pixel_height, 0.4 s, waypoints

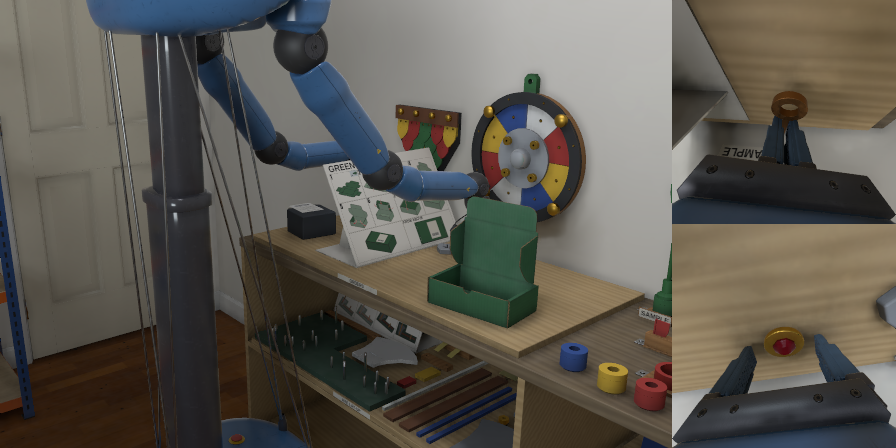R 429 643 1859, 29 93 23, -62 0 78, 82. L 150 604 2242, 45 87 22, -45 0 89, 9. Base. Camera 685, 0 29 96, 100 0 0

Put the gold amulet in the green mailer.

R490255034500500500463 L381204081500500500491 B500500500
